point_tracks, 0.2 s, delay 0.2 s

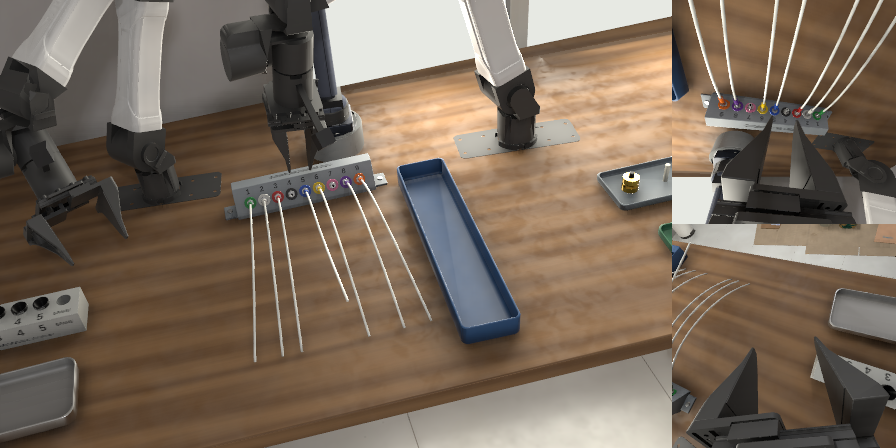R -318 27 1004, 52 86 -4, -77 45 -45, 75. L -54 -89 1117, -3 69 72, -98 14 -16, 28. Camera 1542, -12 -76 -64
0: (50.0, 165.9, 1.009)
1: (127.5, 227.0, 1.025)
2: (61.7, 259.8, 0.983)
10: (297.5, 96.4, 1.031)
11: (282.3, 164.6, 1.113)
12: (314.4, 160.6, 1.121)

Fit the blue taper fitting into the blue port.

0: (50.0, 166.0, 1.009)
1: (127.5, 227.0, 1.025)
2: (61.8, 259.8, 0.983)
10: (304.6, 84.4, 1.015)
11: (280.0, 154.9, 1.092)
12: (317.2, 152.3, 1.105)
